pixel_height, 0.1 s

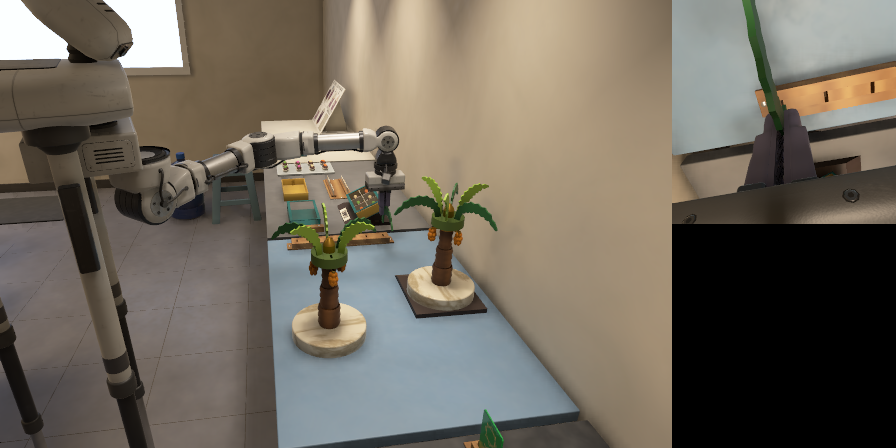R 149 556 1323, 1 100 1, -99 1 -17, 3. Base. Camera 674, 0 41 91, 100 0 0

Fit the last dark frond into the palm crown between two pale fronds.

R380199168499499500497 B500500500
